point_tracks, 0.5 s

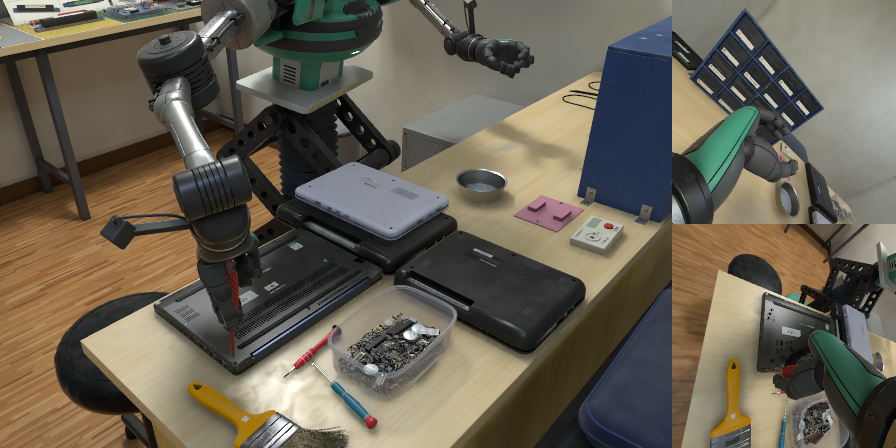R -133 116 762, 17 92 35, -28 -30 91, 10, tips 16 33 124, 25 58 125, 5 56 125, -10 44 56, -22 42 50. L 373 -357 1317, -19 52 -83, -98 -5 20, 42, tips 15 -18 124, 23 -75 126, 6 -75 125, -10 -40 66, -21 -39 60. Base. Camera 584, -2 -86 -51
0: (206.3, 227.8, 0.720)
1: (231.1, 320.3, 0.749)
2: (228.3, 310.1, 0.776)
3: (0.016, 0.033, 0.124)
4: (0.025, 0.058, 0.125)
5: (0.005, 0.056, 0.125)
6: (-0.010, 0.044, 0.056)
7: (-0.022, 0.042, 0.050)
10: (504.1, 43.8, 1.416)
11: (491.6, 59.1, 1.323)
12: (521.0, 59.2, 1.311)
13: (0.015, -0.018, 0.124)
14: (0.023, -0.075, 0.126)
15: (0.006, -0.075, 0.125)
16: (-0.010, -0.040, 0.066)
17: (-0.021, -0.039, 0.060)
base: (0.000, 0.000, 0.000)

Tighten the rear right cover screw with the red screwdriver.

0: (194.7, 236.3, 0.706)
1: (236.3, 314.7, 0.760)
2: (223.2, 313.7, 0.770)
3: (0.017, 0.050, 0.119)
4: (0.022, 0.049, 0.122)
5: (0.005, 0.050, 0.122)
7: (-0.021, 0.042, 0.050)
10: (504.2, 43.9, 1.416)
11: (491.7, 59.2, 1.323)
12: (521.1, 59.3, 1.311)
13: (0.015, -0.018, 0.125)
16: (-0.010, -0.041, 0.066)
